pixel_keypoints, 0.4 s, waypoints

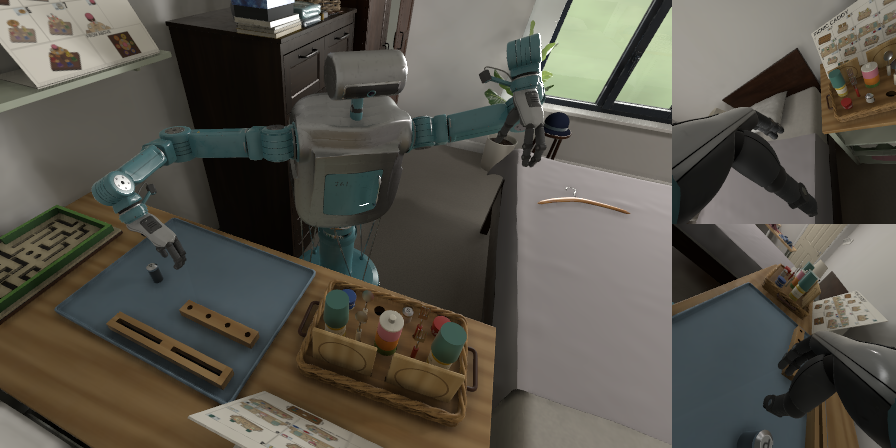R -443 92 889, -4 76 65, 86 36 -37, 45, tips 15 17 124, 21 77 126, 4 77 125. L 442 -186 823, -4 75 66, -23 -65 72, 96, tips 15 12 123, 21 -106 124, 4 -106 125. Base. Camera 778, 4 -75 -66

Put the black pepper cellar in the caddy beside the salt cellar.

R297498500305539502321556498t500500500i500500500m500500500 L696317499 B500500500
